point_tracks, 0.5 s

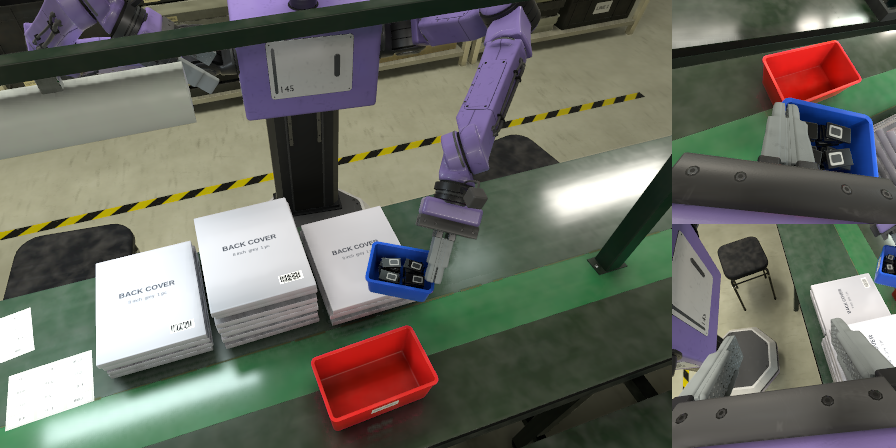R -224 -271 808, 75 33 58, 23 69 -69, 94. L 162 84 767, -24 97 2, -97 -24 5, 1. Camera 1562, 0 -64 -77
0: (138.4, 28.8, 0.739)
1: (205.6, 53.5, 0.847)
2: (208.1, 83.7, 0.769)
10: (450.8, 203.6, 0.764)
11: (426.7, 272.4, 0.768)
12: (439.4, 275.6, 0.767)

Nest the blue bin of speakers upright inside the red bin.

0: (138.4, 28.7, 0.739)
1: (205.6, 53.3, 0.847)
2: (208.1, 83.5, 0.769)
10: (410.2, 244.5, 0.715)
11: (411.0, 322.8, 0.713)
12: (423.4, 321.1, 0.717)
